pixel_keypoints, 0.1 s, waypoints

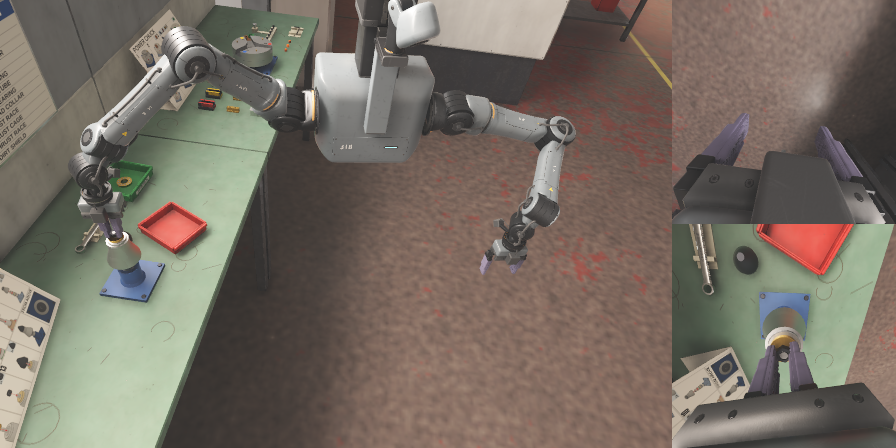R -595 19 1195, -7 69 72, 99 -2 12, 18. L 536 148 1474, -8 69 72, -99 1 -12, 94. Base. Camera 2043, 8 -69 -72

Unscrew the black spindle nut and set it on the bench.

R265460500274510500282508501 L673530500 B500500500
